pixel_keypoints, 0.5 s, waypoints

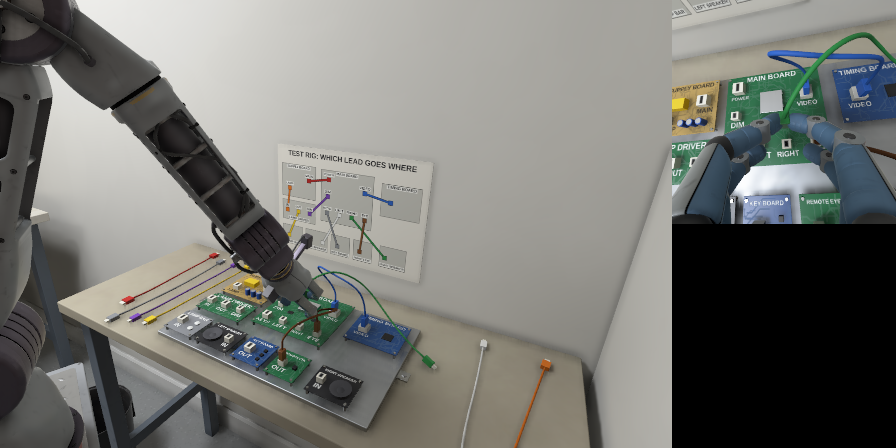R -72 158 797, 20 54 82, 84 33 -43, 2, tips 18 -8 145, 18 11 145, -18 28 147, -18 -27 147. Base. Camera 531, 3 -94 -35

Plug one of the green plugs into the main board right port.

R437594531459628519464632521t500534475i500454463m500500500r500500500 B500500500
